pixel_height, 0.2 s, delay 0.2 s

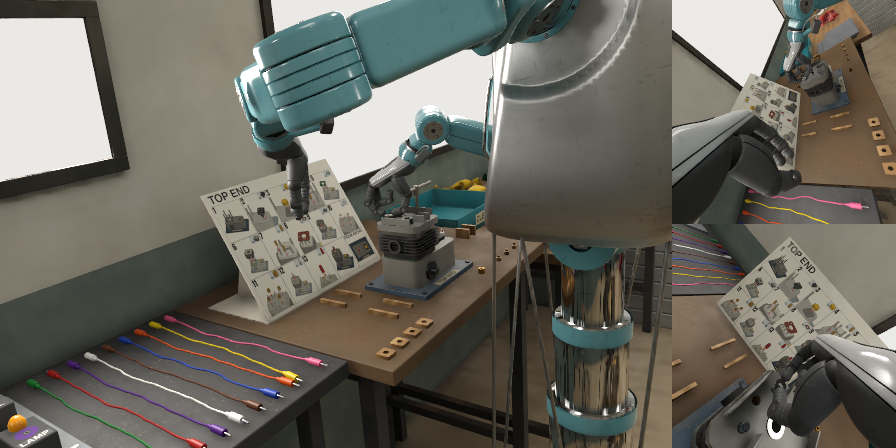R 83 335 1242, 0 100 -1, -92 0 39, 4, tips 18 32 107, 19 60 108, 7 44 65. L -84 222 936, 0 100 0, -5 0 -100, 18, tips 15 -30 124, 21 -63 126, 4 -63 126. Base. Camera 498, -3 26 96, 99 10 0

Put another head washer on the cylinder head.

R389217160500500500496t501502499i500497499m500500500 L299208275500500500501t500500500i500500500m500499500 B500500500
